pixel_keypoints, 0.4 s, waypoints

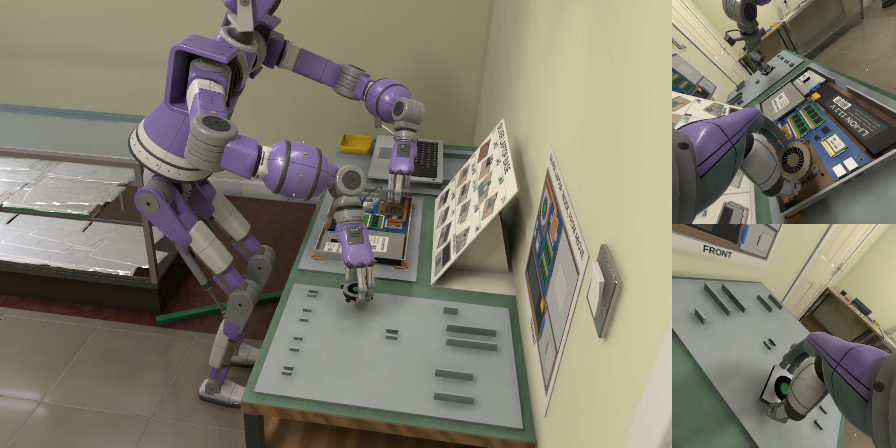R 52 133 1337, -2 86 51, 18 50 -85, 53, tips 15 12 124, 24 80 125, 6 80 125, -10 41 57. L 161 -83 1704, -2 86 51, 16 -50 85, 53, tips 15 -12 124, 24 -80 125, 7 -80 125, -10 -41 58. Base. Camera 1654, 2 -86 -51

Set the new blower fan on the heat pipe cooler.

R525517498521577494526601503t501515499i499492499m500493499r500500500 L562389498559443495557458502t501486499i499507500m500508498r500499498 B500500500
